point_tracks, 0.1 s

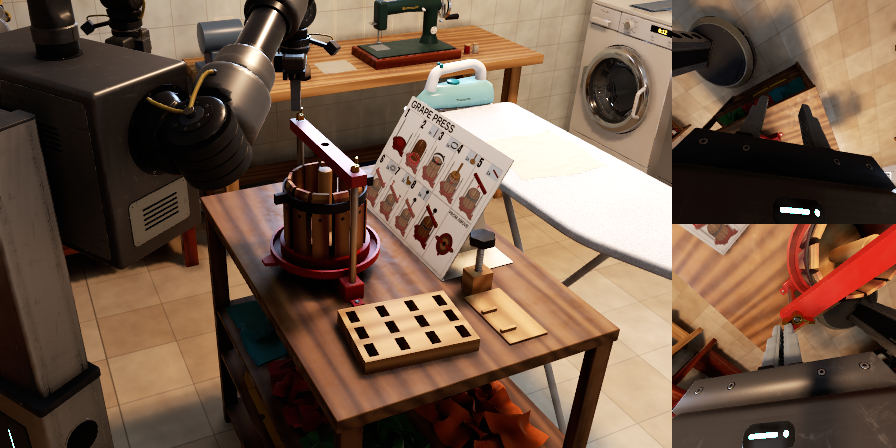R -88 -265 1576, 0 87 50, 0 50 -87, 3. L -451 -306 1595, -1 87 50, 27 -48 83, 44. Base. Camera 1681, 1 -87 -50
0: (293.7, 49.8, 1.516)
1: (295.3, 101.6, 1.586)
2: (294.8, 105.2, 1.566)
10: (126.2, 33.0, 1.535)
11: (140.8, 82.0, 1.622)
12: (126.2, 91.1, 1.569)
base: (0.000, 0.000, 0.000)

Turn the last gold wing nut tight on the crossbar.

0: (303.8, 50.1, 1.516)
1: (304.8, 101.6, 1.587)
2: (305.0, 105.8, 1.564)
10: (126.7, 32.9, 1.536)
11: (141.1, 82.1, 1.622)
12: (126.5, 91.1, 1.569)
